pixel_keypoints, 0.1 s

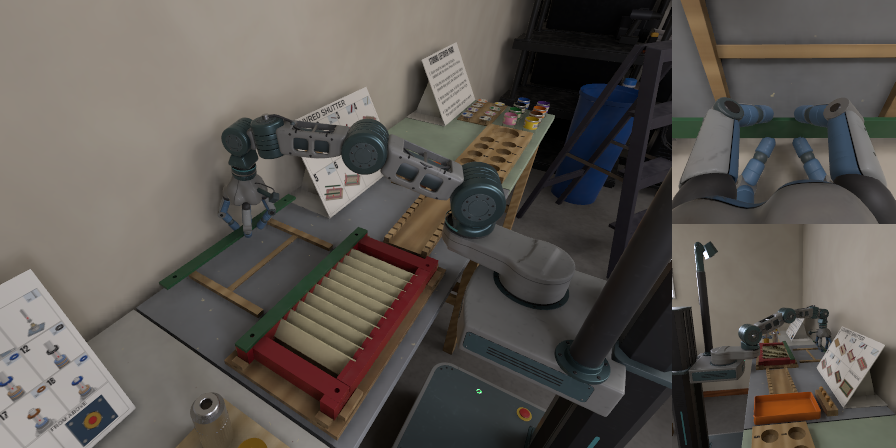R -239 2 1076, -9 77 63, -98 5 -20, 44, tips 0 -32 156, 32 0 156, 0 31 156, -31 0 156. Base. Camera 696, 1 -81 -59

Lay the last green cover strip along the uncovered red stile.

R415438475426493476407494478t500505499i489500496m500490496r509500497 B500500500
